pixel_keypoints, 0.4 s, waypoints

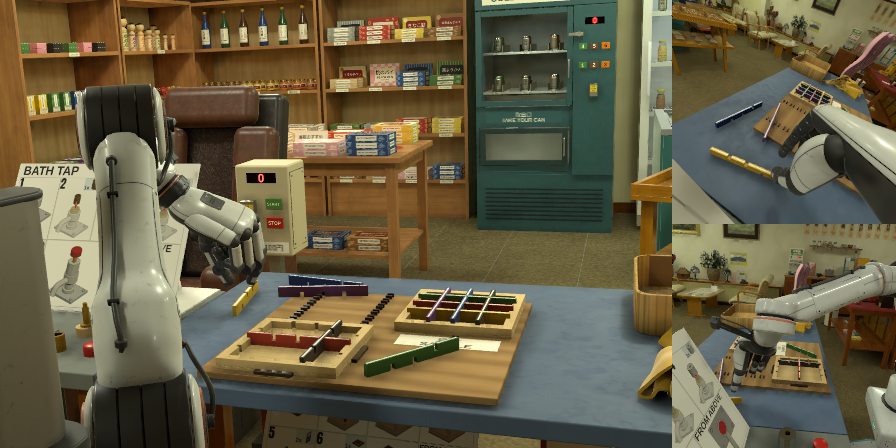R -176 95 1501, 11 87 47, 98 -3 -18, 8, tips 21 46 177, 22 88 178, 9 61 105, -14 57 94, -31 55 85. Base. Camera 464, -5 -98 -21

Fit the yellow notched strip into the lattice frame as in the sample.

R391503506396587507407587507t500499500i499501500m500500500r500500500l501500499 B500500500
